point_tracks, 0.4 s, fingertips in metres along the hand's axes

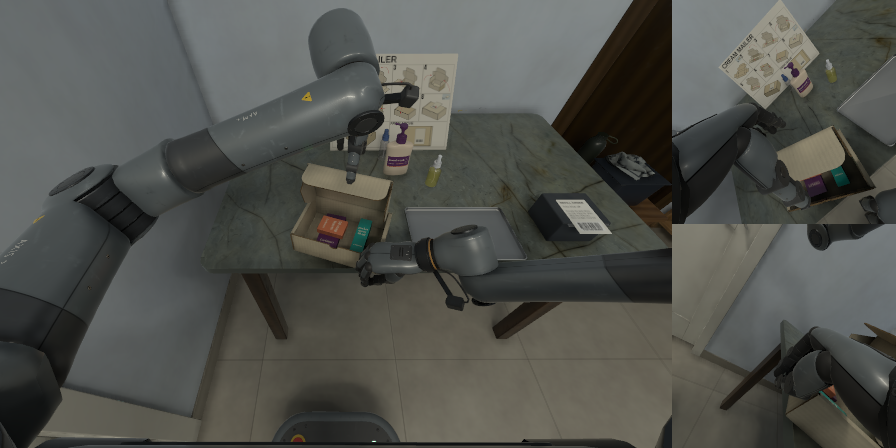R 72 124 596, -30 54 79, -93 -33 -12, 0, tips 16 41 123, 24 52 124, 6 50 124, -13 52 121. L 35 -124 529, -3 75 66, -15 65 -74, 96, tips 17 12 122, 29 -105 124, 6 -107 125, -18 -107 121. Base. Head 0 50. Camera 1332, 0 -64 -77
0: (393.0, 255.1, 0.502)
1: (371.9, 280.6, 0.598)
2: (363.5, 277.8, 0.595)
3 thumb: (0.016, 0.041, 0.123)
4 index: (0.024, 0.052, 0.124)
5 middle: (0.006, 0.050, 0.124)
6 ring: (-0.013, 0.052, 0.121)
10: (357.9, 94.3, 0.449)
11: (349.6, 175.2, 0.486)
12: (355.6, 146.4, 0.572)
13 thumb: (0.017, 0.012, 0.122)
14 index: (0.029, -0.105, 0.124)
15 middle: (0.006, -0.107, 0.125)
16 ring: (-0.018, -0.107, 0.121)
base: (0.000, 0.000, 0.000)
head: (0.002, 0.871)

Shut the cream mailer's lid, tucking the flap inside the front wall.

0: (395.5, 249.3, 0.510)
1: (374.2, 275.5, 0.606)
2: (365.9, 272.9, 0.603)
3 thumb: (0.017, 0.043, 0.122)
4 index: (0.024, 0.049, 0.124)
5 middle: (0.006, 0.049, 0.124)
6 ring: (-0.013, 0.053, 0.121)
10: (358.4, 92.4, 0.460)
11: (350.7, 168.5, 0.504)
12: (355.0, 146.7, 0.574)
13 thumb: (0.017, -0.007, 0.123)
14 index: (0.028, -0.093, 0.125)
15 middle: (0.006, -0.095, 0.125)
16 ring: (-0.017, -0.095, 0.121)
head: (0.002, 0.869)
